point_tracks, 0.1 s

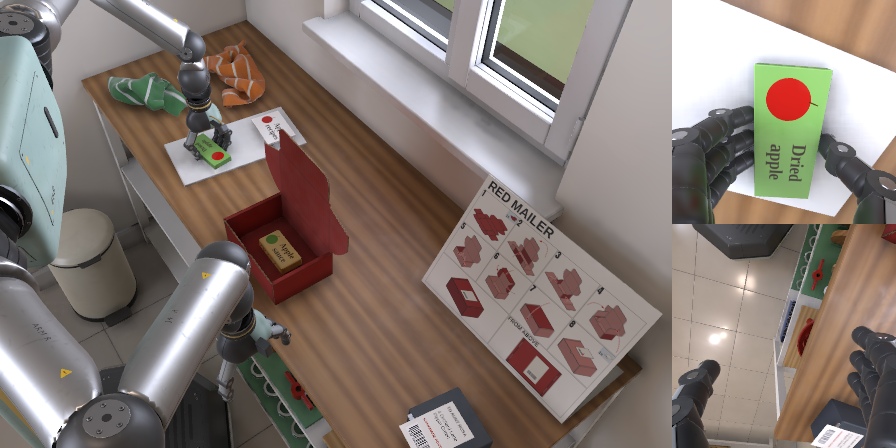R -146 242 1076, 5 59 81, 55 -69 47, 118, tips 0 -68 145, 23 67 147, 0 67 147, -23 67 147. L -348 -208 1686, 0 65 76, -73 52 -44, 54, tips 0 38 145, 23 -33 146, 0 -33 146, -23 -33 146. Base. Camera 1176, 0 -65 -76
0: (239.5, 330.7, 0.979)
1: (226.1, 393.7, 1.043)
2: (274.9, 331.0, 1.108)
3: (0.000, -0.068, 0.145)
4: (0.023, 0.067, 0.147)
5: (0.000, 0.067, 0.147)
6: (-0.023, 0.067, 0.147)
10: (200.8, 112.8, 1.595)
11: (197.0, 153.5, 1.670)
12: (219.1, 140.9, 1.702)
13: (0.000, 0.038, 0.145)
14: (0.023, -0.033, 0.146)
15: (0.000, -0.033, 0.146)
16: (-0.023, -0.033, 0.146)
base: (0.000, 0.000, 0.000)

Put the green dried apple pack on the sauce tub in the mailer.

0: (239.7, 330.4, 0.979)
1: (226.3, 393.2, 1.043)
2: (274.9, 331.0, 1.108)
3: (0.000, -0.069, 0.145)
6: (-0.023, 0.067, 0.146)
10: (200.9, 113.6, 1.597)
11: (199.5, 152.8, 1.676)
12: (216.7, 143.1, 1.701)
13: (0.000, 0.031, 0.144)
14: (0.023, -0.029, 0.146)
15: (0.000, -0.029, 0.146)
16: (-0.023, -0.029, 0.146)
